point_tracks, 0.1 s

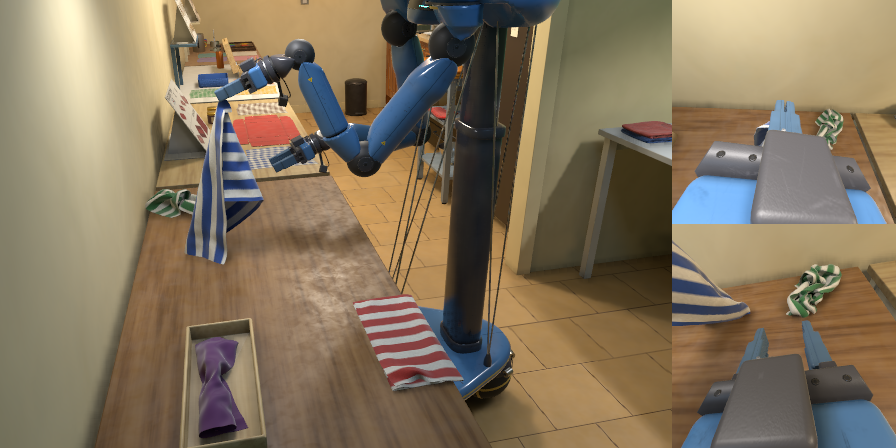R -194 -192 1799, -88 47 -8, -29 -40 87, 50. L -291 -329 1422, -90 41 13, -6 -42 91, 2. Base. Camera 1540, -2 -91 -42
0: (307.7, 146.1, 1.808)
1: (276.8, 166.6, 1.768)
2: (272.6, 160.0, 1.829)
10: (262.2, 72.4, 1.407)
11: (221.0, 92.6, 1.432)
12: (219.9, 94.5, 1.412)
base: (0.000, 0.000, 0.000)

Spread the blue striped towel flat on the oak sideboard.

0: (307.7, 146.1, 1.808)
1: (276.9, 166.6, 1.768)
2: (272.6, 160.0, 1.829)
10: (262.2, 71.2, 1.405)
11: (220.8, 91.0, 1.432)
12: (219.5, 93.1, 1.409)
